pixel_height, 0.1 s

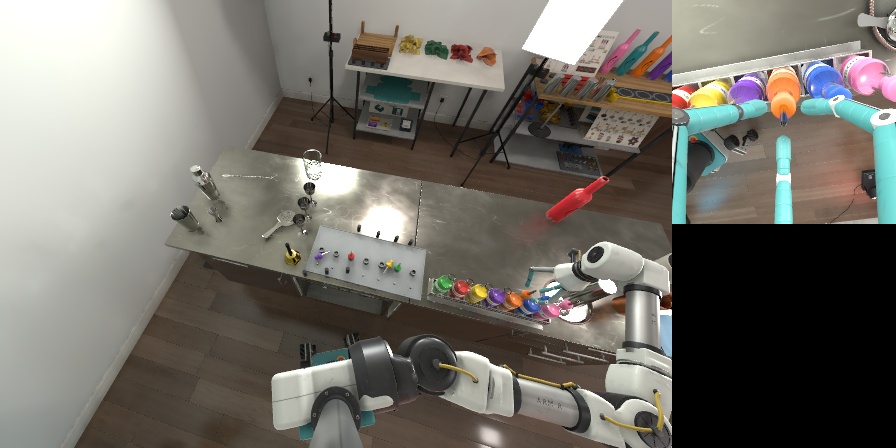R 689 906 245, 0 100 0, 57 0 -82, 38, tips 0 -26 199, 22 13 200, -22 12 200. Base. Camera 1148, -1 87 50, 100 1 0

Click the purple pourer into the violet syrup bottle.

R536285286500501500507t500497501i503502500m497502500
